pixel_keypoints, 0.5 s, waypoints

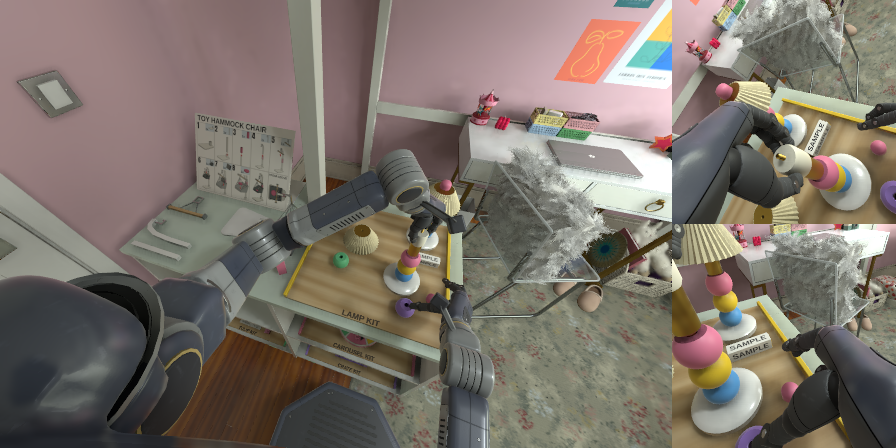R 250 184 624, -28 2 96, 87 -42 26, 96, tips 15 -12 123, 24 104 125, 6 106 125, -10 40 66, -22 39 60. L 201 24 572, -2 66 75, -81 43 -40, 27, tips 17 -26 124, 24 -69 125, 6 -67 125, -10 -40 61, -21 -40 54. Base. Camera 678, 1 -66 -75

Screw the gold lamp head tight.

R631626499577619501609588498t500500500i500502500m500500500r499500500l500500500 L598457498575510524588517474t498490497i499506499m500505499r500499496l500500498 B500500500
